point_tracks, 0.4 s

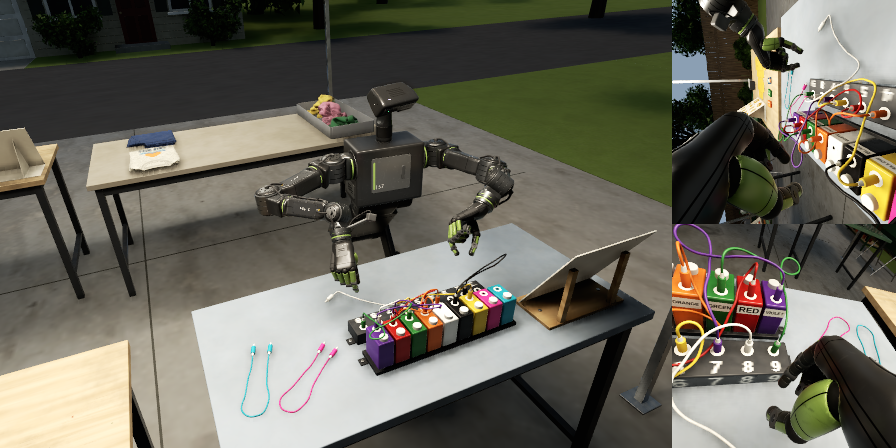R 62 182 1357, 29 85 45, -13 50 -86, 12, tips 15 28 124, 15 66 125, 7 43 74, -10 40 66, -22 39 59. L 359 76 1265, -3 96 -27, 100 1 -9, 13, tips 15 -27 124, 16 -66 126, 7 -44 74, -10 -40 66, -21 -39 59. Base. Camera 935, -4 -87 -49
0: (344.4, 250.9, 1.304)
1: (356.1, 280.3, 1.371)
2: (355.2, 286.9, 1.344)
3: (0.015, 0.028, 0.124)
4: (0.015, 0.066, 0.125)
5: (0.007, 0.043, 0.074)
6: (-0.010, 0.040, 0.066)
7: (-0.022, 0.039, 0.059)
10: (461.1, 209.3, 1.298)
11: (468.9, 250.2, 1.263)
12: (456.9, 250.0, 1.266)
13: (0.015, -0.027, 0.124)
14: (0.016, -0.066, 0.126)
15: (0.007, -0.044, 0.074)
16: (-0.010, -0.040, 0.066)
17: (-0.021, -0.039, 0.059)
base: (0.000, 0.000, 0.000)

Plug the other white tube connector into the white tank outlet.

0: (347.2, 248.3, 1.314)
1: (349.4, 278.3, 1.387)
2: (350.6, 284.7, 1.359)
4: (0.014, 0.067, 0.125)
7: (-0.021, 0.039, 0.059)
10: (461.0, 209.2, 1.298)
11: (468.9, 250.0, 1.263)
12: (456.8, 249.8, 1.266)
13: (0.015, -0.028, 0.124)
14: (0.015, -0.067, 0.125)
17: (-0.021, -0.039, 0.060)
